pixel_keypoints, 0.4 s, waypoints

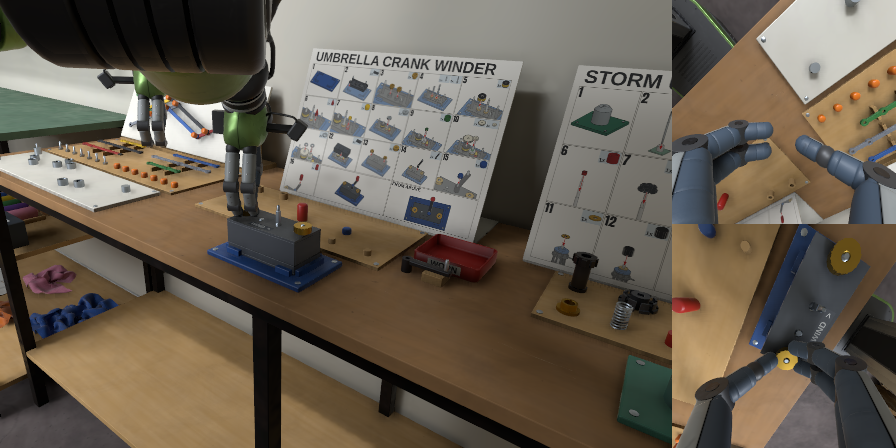R -129 -30 671, -5 93 37, -6 37 -93, 13, tips 0 -15 143, 12 13 145, -12 16 146. L -326 -145 840, -5 93 36, -20 -37 91, 22, tips 0 20 130, 12 -19 131, -12 -19 130. Base. Camera 302, 5 -93 -37

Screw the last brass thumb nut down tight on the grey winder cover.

R410345499416466489407471509t500521489i500485495m500480492 L317280500324378503320385497t500500500i500500501m500500501 B500500500
